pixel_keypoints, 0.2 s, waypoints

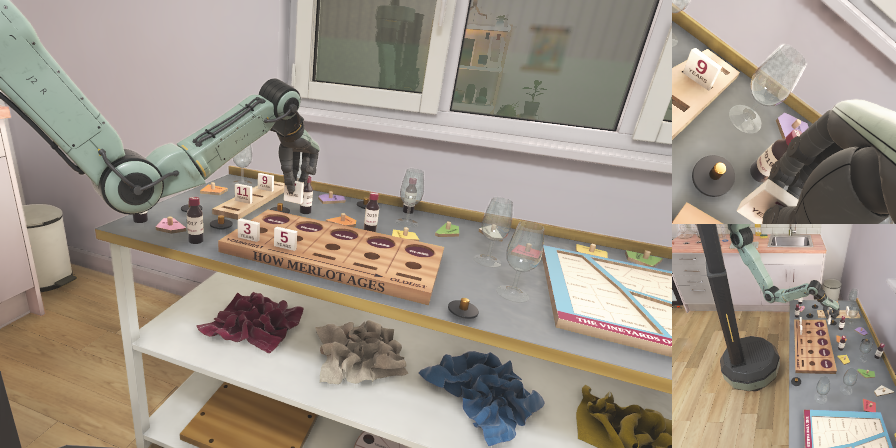R -108 -102 1093, -7 91 41, 37 -36 86, 6, tips 19 42 148, 31 67 150, 8 67 150, -14 51 67. Base. Camera 436, 8 -92 -38

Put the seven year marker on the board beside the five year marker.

R469378460464450463468447458t502523492i498489496m499488495r500500500
